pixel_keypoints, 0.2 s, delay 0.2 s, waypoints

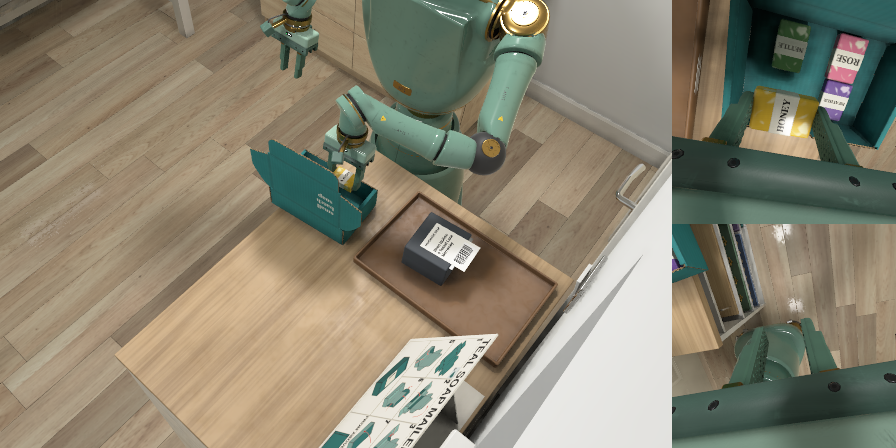R -113 -392 1549, -15 67 73, -77 -54 33, 36. L 20 -110 1451, -11 65 75, -82 -49 30, 61. Base. Camera 2061, 2 -55 -84

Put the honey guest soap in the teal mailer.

R460204500 L514378506495423505519444507 B500500500
